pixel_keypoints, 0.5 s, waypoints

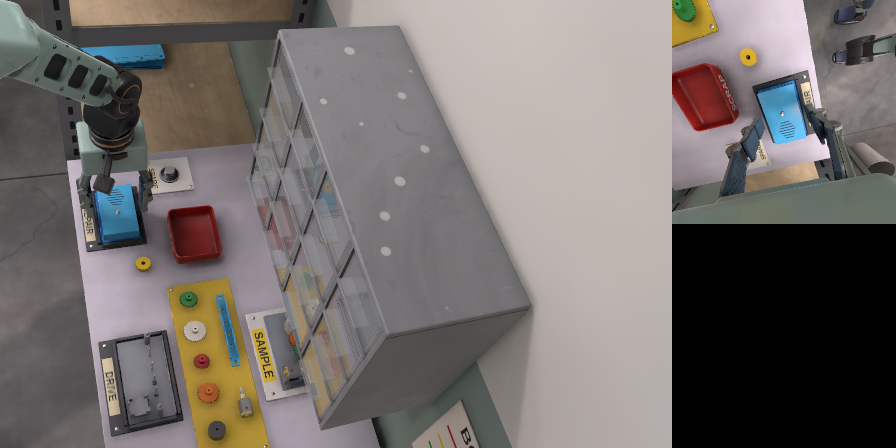R -369 -35 1164, -22 53 82, -93 13 -33, 73. Base. Camera 1059, 22 -53 -81

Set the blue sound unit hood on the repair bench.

R279406503293468495270472512 B500500500
